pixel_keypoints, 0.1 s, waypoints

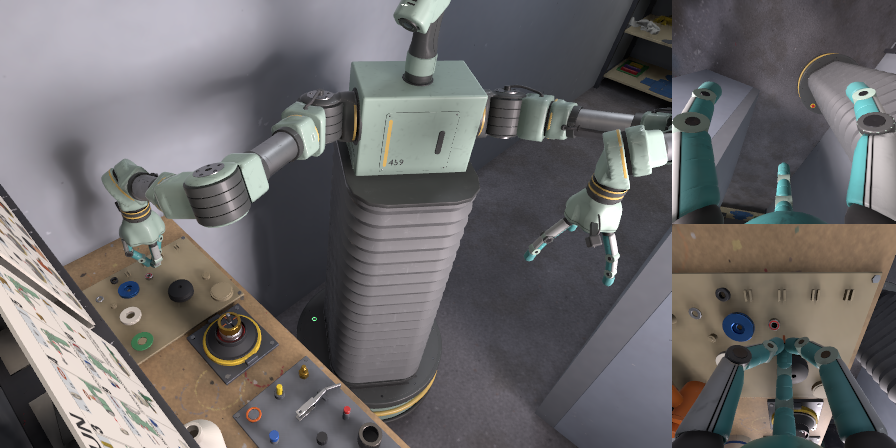R -434 86 1132, -6 72 69, 97 -13 22, 0, tips 0 -8 147, 7 5 147, -5 3 146. L 457 55 939, -5 72 70, -99 5 -13, 142, tips 0 82 147, 71 -41 147, -71 -41 147. Base. Camera 929, 5 -72 -69

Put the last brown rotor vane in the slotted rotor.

R332513427338572432347570433t500505497i493494496m503498498 L757473500692544500769537500 B500499500
